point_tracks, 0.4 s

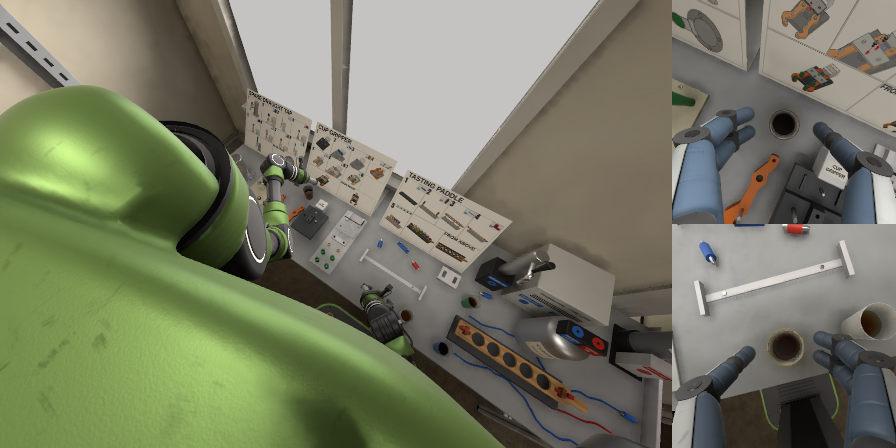R 160 274 859, 32 11 94, 71 63 -31, 63, tips 0 -41 146, 12 40 147, -12 39 146. L -142 -199 1056, 11 0 99, 97 23 -11, 64, tips 0 41 146, 12 -40 147, -12 -39 147. Base. Camera 990, 0 -45 -89
0: (371.9, 301.7, 0.746)
1: (368.8, 287.0, 0.872)
2: (385.6, 302.9, 0.845)
3: (0.000, -0.041, 0.146)
4: (0.012, 0.040, 0.147)
5: (-0.012, 0.039, 0.146)
10: (297.5, 175.0, 0.937)
11: (313.2, 182.4, 1.052)
12: (296.2, 178.7, 1.061)
13: (0.000, 0.041, 0.146)
14: (0.012, -0.040, 0.147)
15: (-0.012, -0.039, 0.147)
base: (0.000, 0.000, 0.000)

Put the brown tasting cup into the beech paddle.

0: (371.4, 303.1, 0.778)
1: (369.4, 289.5, 0.903)
2: (383.7, 303.1, 0.880)
3: (0.000, -0.036, 0.146)
4: (0.012, 0.035, 0.147)
5: (-0.012, 0.035, 0.146)
15: (-0.012, -0.040, 0.147)
